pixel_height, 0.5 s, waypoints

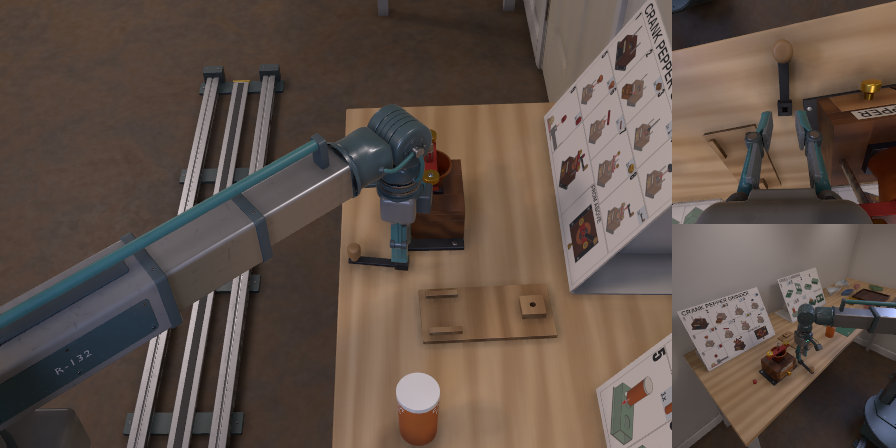R 31 1044 927, 0 100 0, 17 0 98, 29. Camera 1096, -5 73 68, 100 7 0

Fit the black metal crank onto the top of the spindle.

R401257019
